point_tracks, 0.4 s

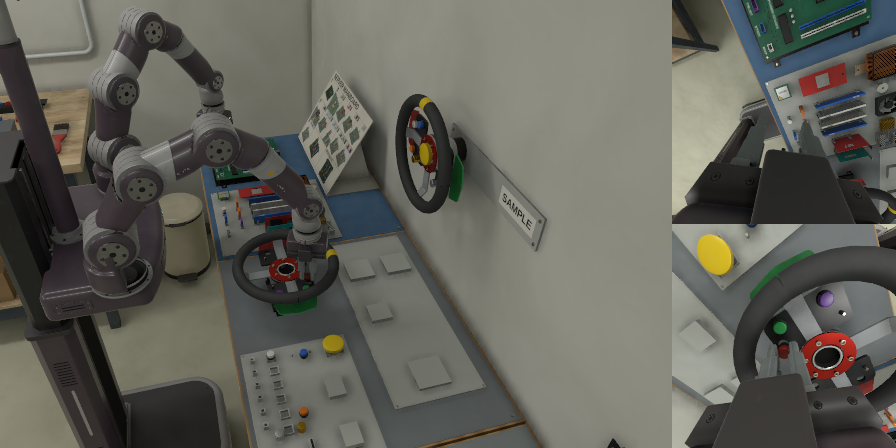R -71 125 1429, -2 78 62, -99 -8 8, 16. L -367 -239 1753, -1 79 61, 97 16 -18, 46. Base. Camera 1951, 2 -79 -61
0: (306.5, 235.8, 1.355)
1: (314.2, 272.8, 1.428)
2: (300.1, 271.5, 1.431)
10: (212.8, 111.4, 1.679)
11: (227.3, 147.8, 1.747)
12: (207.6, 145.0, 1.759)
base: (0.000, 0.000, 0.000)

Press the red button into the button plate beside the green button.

0: (306.4, 237.8, 1.357)
1: (310.9, 274.3, 1.430)
2: (303.2, 273.6, 1.432)
